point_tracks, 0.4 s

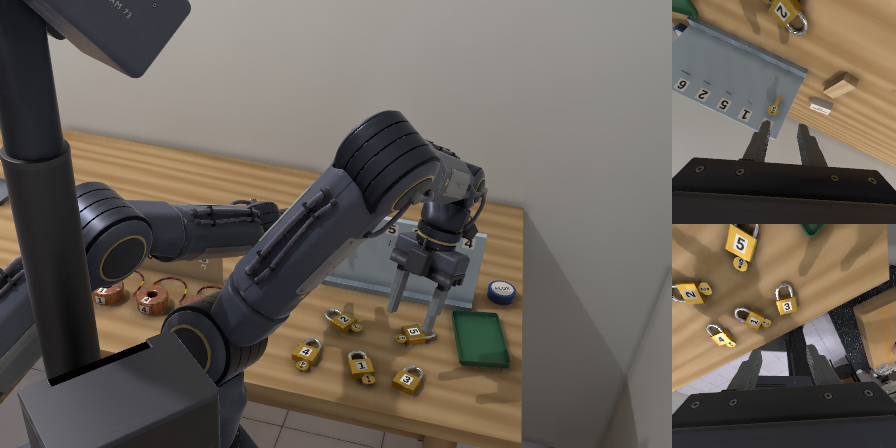R 120 144 1122, -28 93 25, 76 38 -53, 58. L -42 27 1252, 30 8 95, -95 15 29, 35. Camera 865, 7 -84 -54
0: (433.6, 244.0, 1.092)
1: (390.5, 302.4, 1.143)
2: (430.2, 323.9, 1.102)
10: (286.7, 233.8, 1.138)
11: (297.1, 240.5, 1.260)
12: (326.0, 235.9, 1.244)

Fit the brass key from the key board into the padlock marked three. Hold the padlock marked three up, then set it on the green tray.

0: (436.3, 281.4, 1.143)
1: (394.5, 338.4, 1.186)
2: (436.2, 357.4, 1.154)
10: (306.1, 238.9, 1.185)
11: (316.3, 241.5, 1.307)
12: (344.2, 238.0, 1.289)
